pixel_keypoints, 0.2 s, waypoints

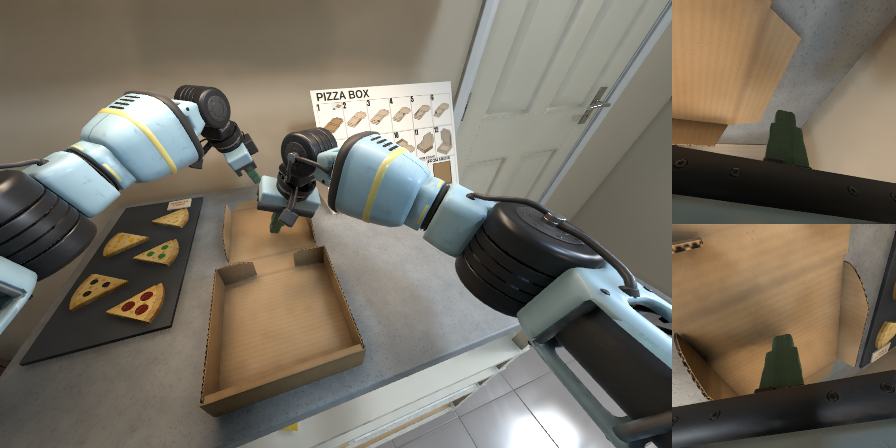R -135 6 513, -45 59 67, -87 -13 -47, 0. L -214 -123 614, 17 46 87, -49 -73 48, 0. Base. Head 3 39. Camera 363, 0 -78 -63

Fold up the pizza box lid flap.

R454446498442503499433502499 L396375527419419527422430522 B500500500 E500500
